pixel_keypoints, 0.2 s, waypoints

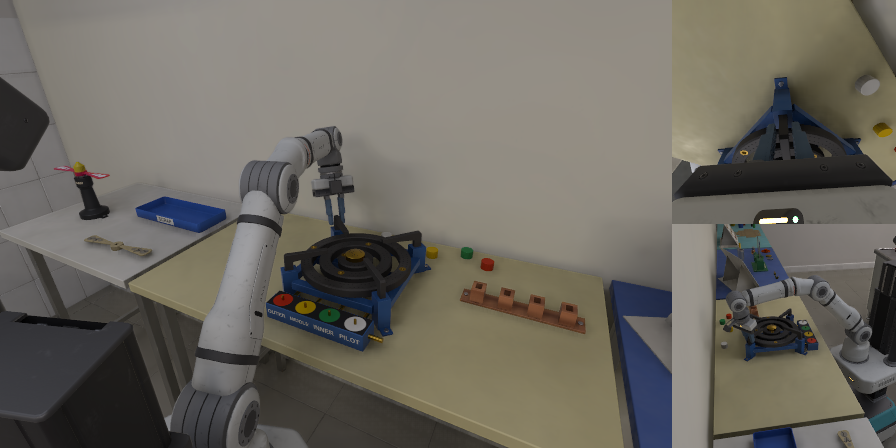R 2 -12 1078, 12 98 16, 96 -15 23, 22. Base. Camera 560, -4 -90 -43

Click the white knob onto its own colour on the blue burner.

R496412486494477486508474486 B500500500
